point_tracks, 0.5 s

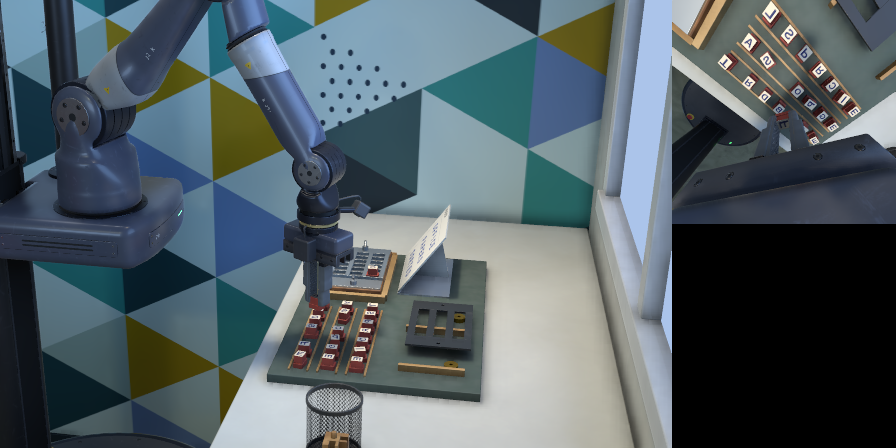R -31 119 1628, -2 93 36, 79 23 -57, 16. Base. Camera 785, 2 -93 -36
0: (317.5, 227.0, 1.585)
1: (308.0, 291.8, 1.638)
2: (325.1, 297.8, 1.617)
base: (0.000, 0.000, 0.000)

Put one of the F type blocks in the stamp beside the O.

0: (343.7, 206.2, 1.667)
1: (343.5, 267.5, 1.725)
2: (340.8, 274.7, 1.696)
